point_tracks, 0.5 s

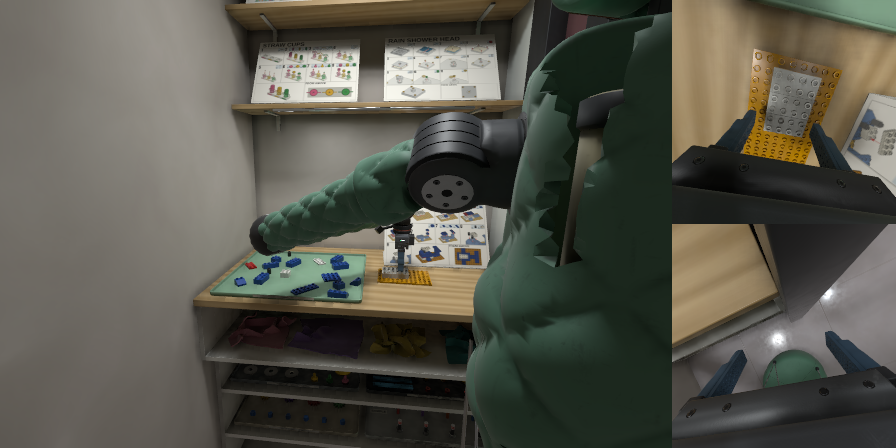R 585 264 860, 11 85 52, 95 7 -32, 110. L 239 147 1232, 0 97 22, 17 -22 96, 75. Base. Camera 472, 0 -98 -22
0: (573.8, 290.9, 0.798)
1: (533.0, 321.1, 0.881)
2: (591.4, 329.6, 0.840)
10: (400.9, 231.4, 1.205)
11: (399.3, 258.7, 1.278)
12: (399.8, 267.4, 1.186)
base: (0.000, 0.000, 0.000)

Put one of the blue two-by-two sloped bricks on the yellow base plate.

0: (573.5, 290.9, 0.797)
1: (532.7, 321.1, 0.881)
2: (591.1, 329.5, 0.840)
10: (368.9, 231.8, 1.190)
11: (370.9, 259.5, 1.261)
12: (365.1, 268.0, 1.172)
base: (0.000, 0.000, -0.001)
